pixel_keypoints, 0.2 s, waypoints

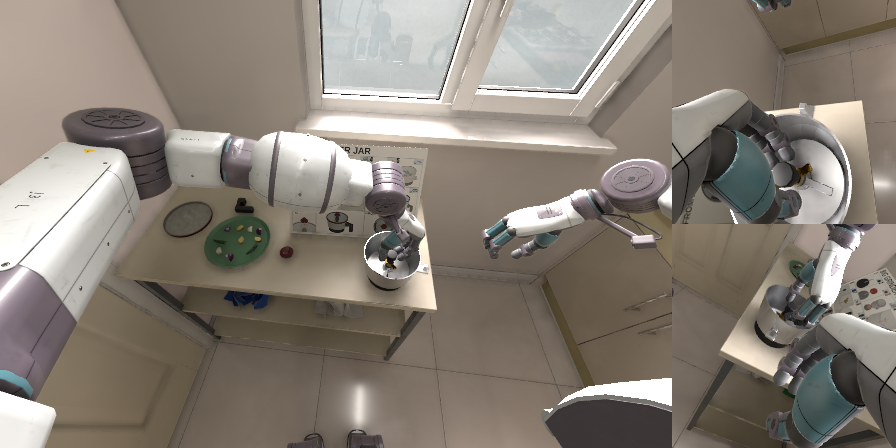R 429 69 633, 0 62 78, -98 -16 13, 33, tips 22 31 153, 34 84 154, 9 85 154. L 155 83 695, -24 69 68, -89 12 -44, 36, tips 21 -30 153, 34 -86 155, 9 -86 154. Base. Camera 1522, 0 -63 -78

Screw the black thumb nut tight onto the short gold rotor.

R697495501681543500656536502t500500500m500500500 L571496508551550496559539503t500500500i500500500m500501500 B500500500
